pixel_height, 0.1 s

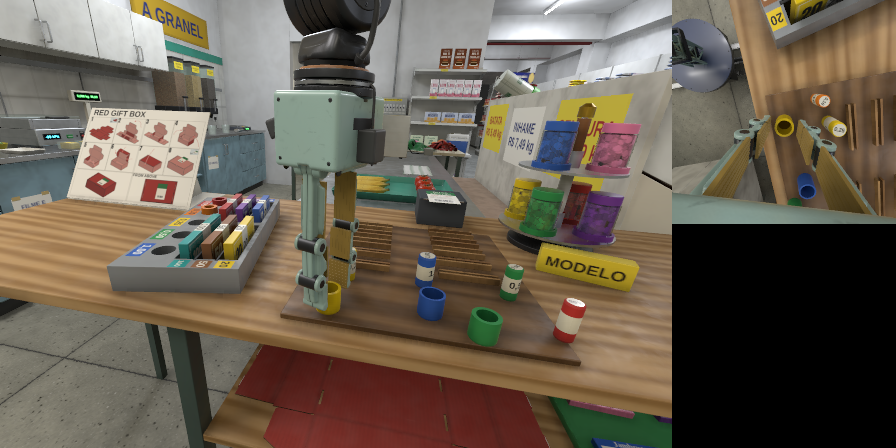R -3 220 370, 0 100 0, 50 0 87, 52. Camera 275, 1 34 94, 100 -4 0

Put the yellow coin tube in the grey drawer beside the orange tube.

R327279056500500500460
